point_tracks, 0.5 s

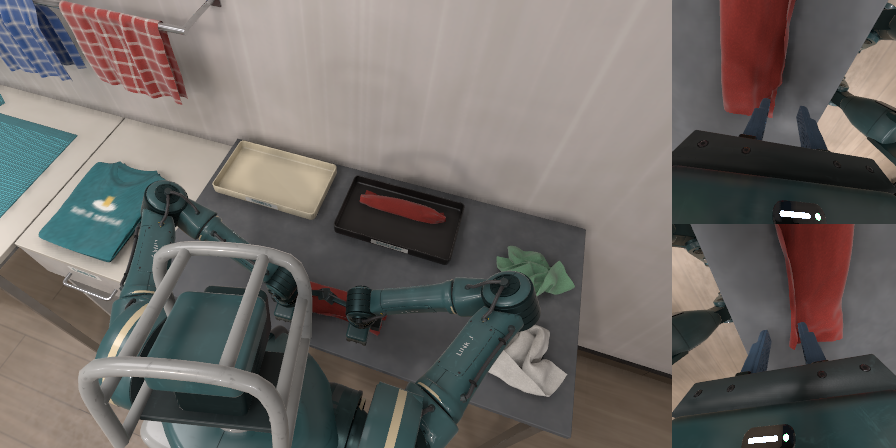R 67 264 1120, 7 46 89, 28 -86 42, 39. L -101 221 1153, 6 45 89, -27 87 -42, 38. Base. Camera 1122, -3 -56 -83
0: (360.8, 314.5, 1.013)
1: (358.6, 339.0, 1.107)
2: (364.6, 316.5, 1.132)
10: (288.8, 293.8, 1.047)
11: (292.6, 318.9, 1.141)
12: (299.5, 297.6, 1.166)
base: (0.000, 0.000, 0.000)

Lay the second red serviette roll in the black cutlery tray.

0: (375.4, 294.1, 1.019)
1: (369.5, 327.4, 1.101)
2: (377.5, 299.1, 1.140)
10: (290.5, 271.0, 1.058)
11: (291.0, 304.7, 1.141)
12: (301.1, 277.8, 1.180)
